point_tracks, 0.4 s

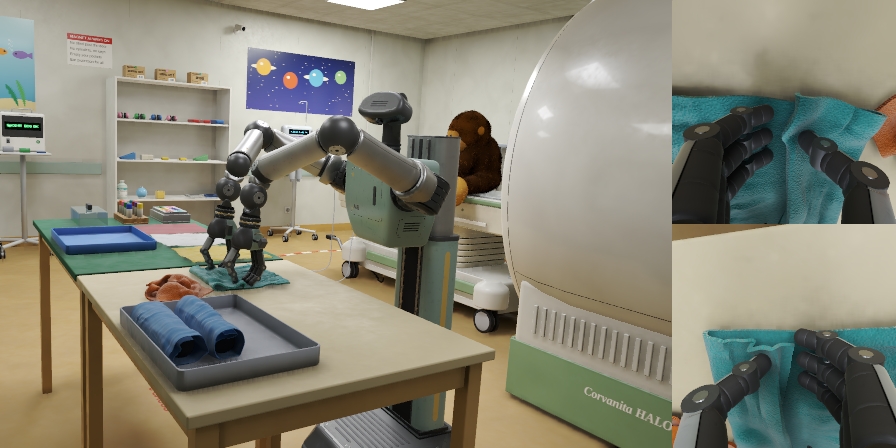R -362 126 1806, -15 99 8, 83 9 55, 23, tips 0 -21 145, 23 18 147, 0 19 147, -23 20 147. L -264 153 1663, -14 99 8, -83 -8 -55, 23, tips 0 22 144, 23 -18 147, 0 -18 146, -23 -16 146. Base. Camera 1233, 5 -99 -15
0: (222.1, 225.4, 1.796)
1: (210.1, 263.6, 1.794)
2: (223.3, 264.3, 1.817)
3: (0.000, -0.021, 0.145)
4: (0.023, 0.018, 0.147)
5: (0.000, 0.019, 0.147)
6: (-0.023, 0.020, 0.147)
10: (247.2, 235.3, 1.653)
11: (234.6, 277.0, 1.651)
12: (248.5, 277.4, 1.674)
13: (0.000, 0.022, 0.144)
14: (0.023, -0.018, 0.147)
15: (0.000, -0.018, 0.146)
16: (-0.023, -0.016, 0.146)
base: (0.000, 0.000, 0.000)

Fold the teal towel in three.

0: (222.9, 225.5, 1.798)
1: (209.4, 263.8, 1.793)
2: (226.9, 264.4, 1.824)
3: (0.000, -0.028, 0.145)
4: (0.023, 0.026, 0.146)
5: (0.000, 0.026, 0.147)
6: (-0.023, 0.027, 0.146)
10: (248.0, 235.2, 1.655)
11: (234.1, 277.1, 1.651)
12: (252.5, 277.1, 1.682)
13: (0.000, 0.028, 0.145)
14: (0.023, -0.026, 0.147)
15: (0.000, -0.026, 0.146)
16: (-0.023, -0.026, 0.147)
